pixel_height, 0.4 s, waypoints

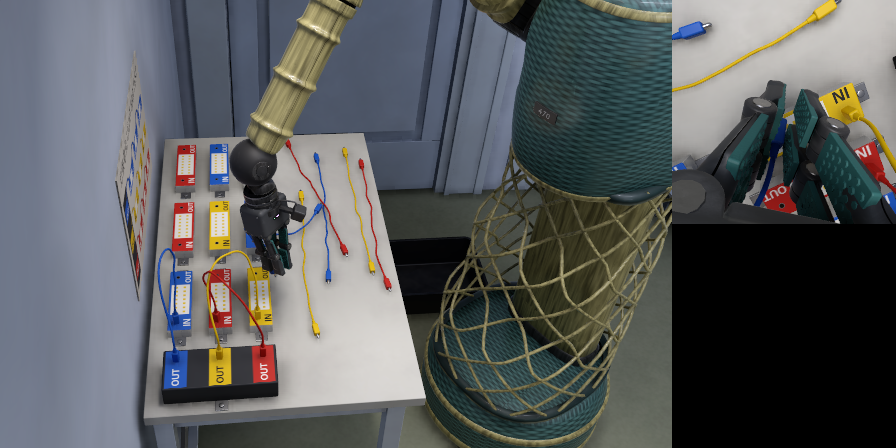R -69 1108 1087, 18 97 -13, -57 -1 -82, 11. Camera 1219, 3 68 74, 100 -4 0

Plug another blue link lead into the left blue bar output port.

R235258102521471540489
